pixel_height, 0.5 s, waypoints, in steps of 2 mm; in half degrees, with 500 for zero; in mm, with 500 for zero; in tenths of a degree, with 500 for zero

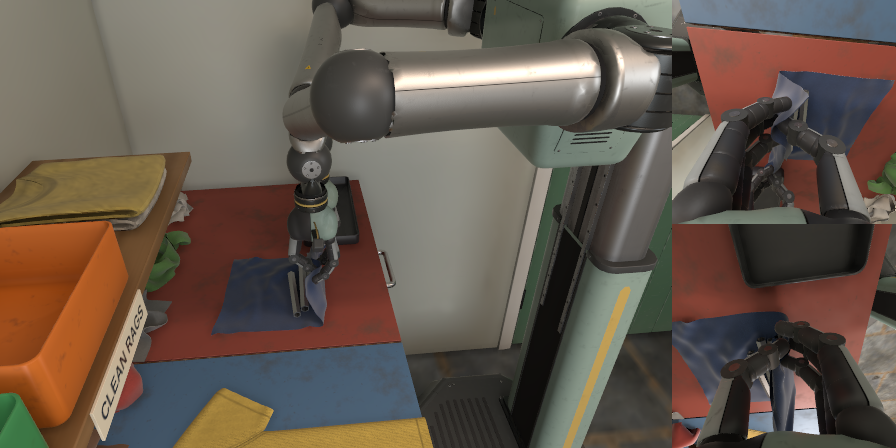R -55 639 936, 0 100 0, 100 0 2, 0, tips 0 -3 142, 23 0 143, 0 12 147, -23 1 143. L -57 597 761, -1 100 -1, -100 -1 -9, 0, tips 0 0 141, 23 -1 143, 0 -14 148, -23 -1 143. Base. Camera 1511, -1 54 84, 100 3 0

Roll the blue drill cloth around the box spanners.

R314237435500500500500t500509495i500501500m500489496r500499499 L304272454500499501500t500492496i500499500m500514495r500501500 B500500500
